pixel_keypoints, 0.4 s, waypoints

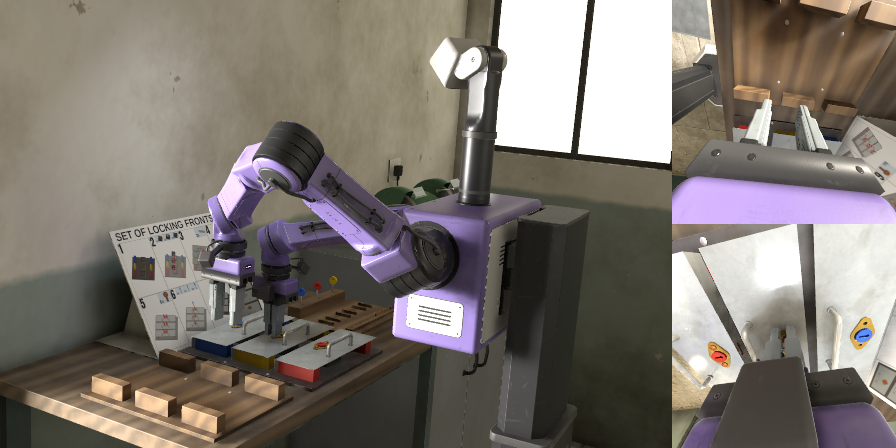R -142 239 1957, -6 98 19, -86 -15 50, 8. L -215 180 1691, -6 98 19, -85 -15 51, 36. Base. Camera 667, 6 -98 -19

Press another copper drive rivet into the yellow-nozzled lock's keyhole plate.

R439582500440659501433657499 L393546500379631500402639500 B500500499
